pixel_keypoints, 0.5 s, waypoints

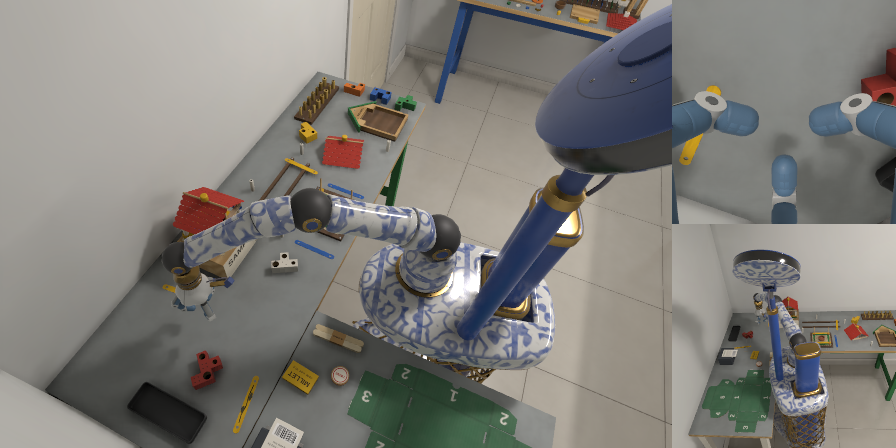R -367 231 1154, -3 61 79, -33 74 -58, 36, tips 0 -26 132, 22 13 133, -22 13 132. Base. Camera 1183, 3 -60 -80

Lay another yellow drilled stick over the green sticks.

R357592500373609502361639498t500500500i500500500m500500500 B556445503
